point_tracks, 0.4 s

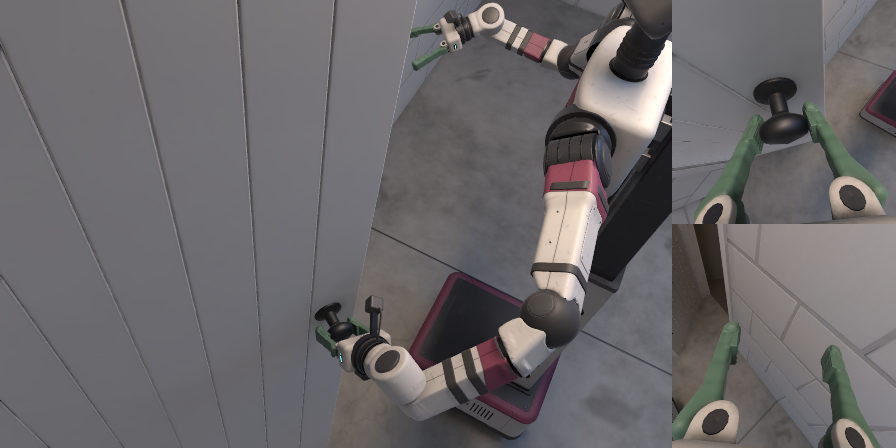R 197 -455 1653, -93 31 19, -17 -84 51, 100. L 4 194 1149, -43 -16 89, 90 -19 39, 47. Camera 2067, 7 -57 -82
0: (455.5, 31.2, 1.629)
1: (416.3, 64.6, 1.622)
2: (405.5, 32.3, 1.683)
10: (368.4, 352.9, 1.042)
11: (353.5, 325.4, 1.162)
12: (320.3, 334.9, 1.136)

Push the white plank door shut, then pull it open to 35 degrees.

0: (455.7, 31.1, 1.629)
1: (416.6, 64.6, 1.621)
2: (405.7, 32.2, 1.683)
10: (370.8, 355.1, 1.037)
11: (364.9, 323.9, 1.165)
12: (310.1, 341.0, 1.120)
